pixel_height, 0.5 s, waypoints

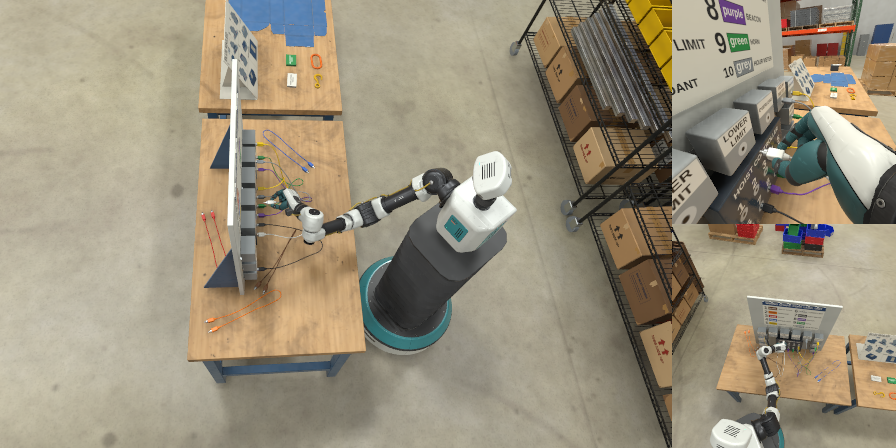R -52 1679 947, -71 69 14, -7 -26 96, 4, tips 15 33 124, 16 57 125, 7 45 63, -10 43 56, -22 42 51. Base. Camera 1968, 11 88 45, 99 -12 0

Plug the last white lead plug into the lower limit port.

R268201287500499500496t501513495i502486495m500500500r500500500l500500500 B500500500
